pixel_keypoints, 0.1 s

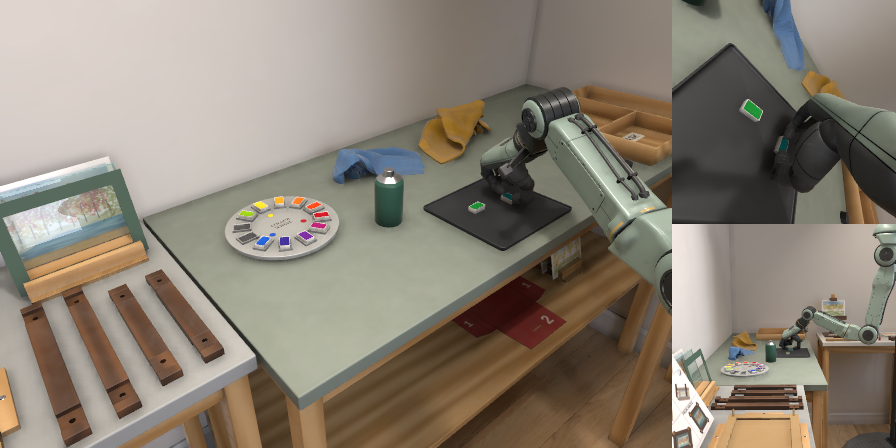R 360 -54 1040, 37 72 59, -43 -43 80, 12, tips 22 34 128, 23 78 131, 8 53 82, -13 49 73. Base. Camera 530, -5 -85 -53

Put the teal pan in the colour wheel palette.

R663386494678460497669452492t500500499i500497498m500500500r500499500
